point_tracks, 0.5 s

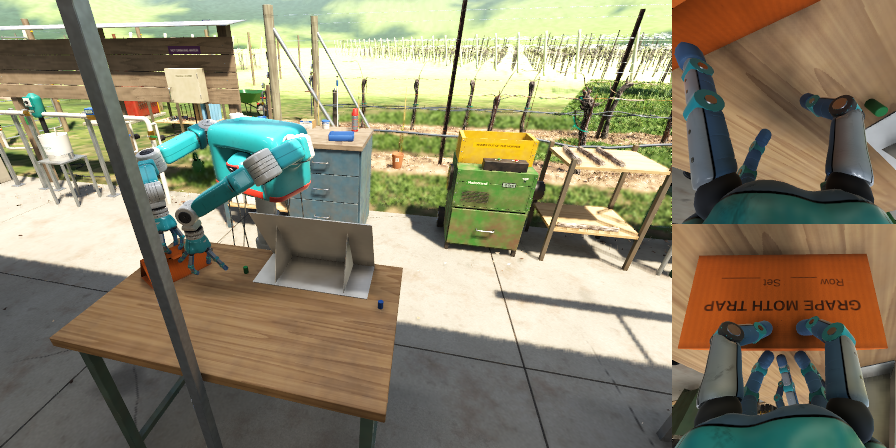R -605 88 1232, 15 93 34, 99 -16 -1, 40, tips 0 -26 123, 27 0 124, 0 27 123, -26 0 123. L -473 151 1185, 1 88 48, 28 -46 84, 50, tips 0 32 123, 92 0 112, 0 -31 123, -96 0 109. Base. Camera 762, -1 -88 -48
0: (160.4, 216.5, 1.191)
1: (163.2, 248.1, 1.233)
2: (179.1, 245.6, 1.232)
3: (0.000, -0.026, 0.123)
4: (0.027, 0.000, 0.124)
5: (0.000, 0.027, 0.123)
6: (-0.026, 0.000, 0.123)
10: (194.6, 236.5, 1.127)
11: (207.6, 260.1, 1.214)
12: (195.5, 271.2, 1.156)
13: (0.000, 0.032, 0.123)
14: (0.092, 0.000, 0.112)
15: (0.000, -0.031, 0.123)
16: (-0.096, 0.000, 0.109)
base: (0.000, 0.000, 0.000)

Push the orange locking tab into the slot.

0: (160.2, 216.8, 1.193)
1: (163.3, 248.6, 1.233)
2: (179.2, 245.8, 1.232)
4: (0.026, 0.000, 0.123)
5: (0.000, 0.028, 0.124)
6: (-0.024, 0.000, 0.123)
10: (194.5, 236.5, 1.127)
11: (207.6, 260.1, 1.214)
12: (195.5, 271.2, 1.155)
13: (0.000, 0.031, 0.123)
14: (0.096, 0.000, 0.108)
